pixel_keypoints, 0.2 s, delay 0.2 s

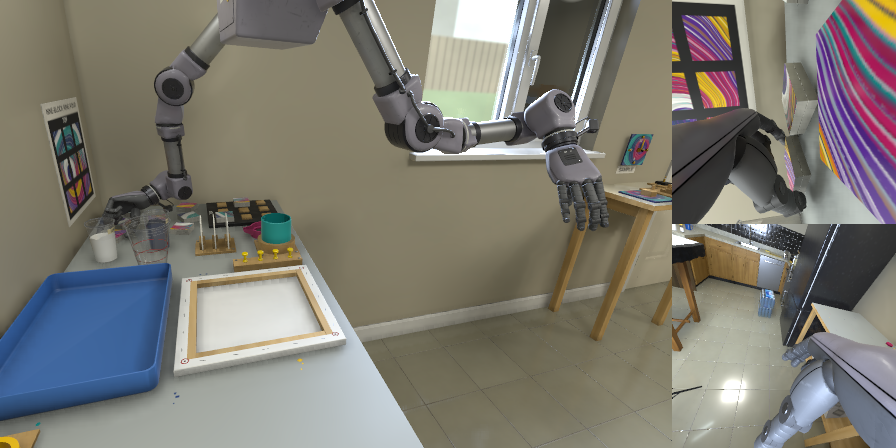R 511 -27 748, 24 89 38, -9 41 -91, 96, tips 15 -12 123, 26 105 124, 5 106 125, -16 106 122, -40 102 103. L -657 23 1062, -9 83 -55, 99 15 8, 45, tips 15 -6 124, 24 -87 126, 5 -44 74, -11 -40 66, -27 -38 59. Base. Camera 474, 6 -93 -37

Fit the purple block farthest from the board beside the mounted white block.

L294462501288513500269509501t500495500i499504500m500500500r500500500l500500499 B500500500
